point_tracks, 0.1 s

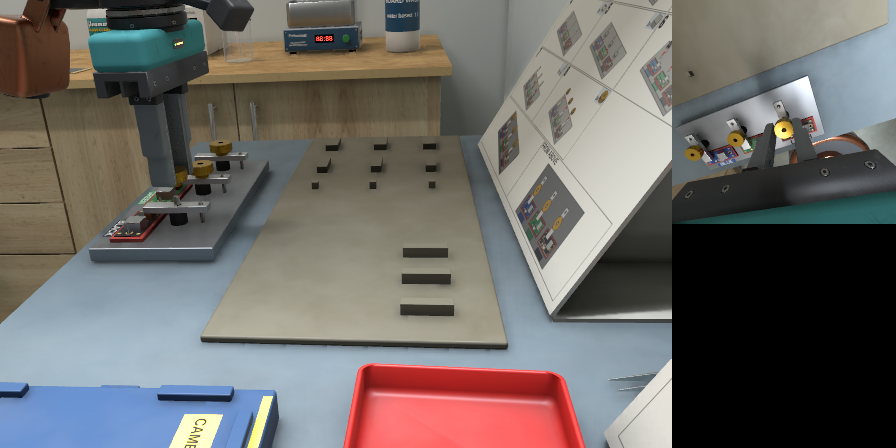R -147 -51 564, 5 92 39, -23 39 -89, 24. Camera 230, -5 -92 -38
0: (147.9, 26.4, 0.517)
1: (181.3, 158.6, 0.583)
2: (158.7, 173.7, 0.544)

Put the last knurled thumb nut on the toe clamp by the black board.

0: (150.0, 34.2, 0.520)
1: (181.2, 165.6, 0.584)
2: (162.6, 179.4, 0.549)
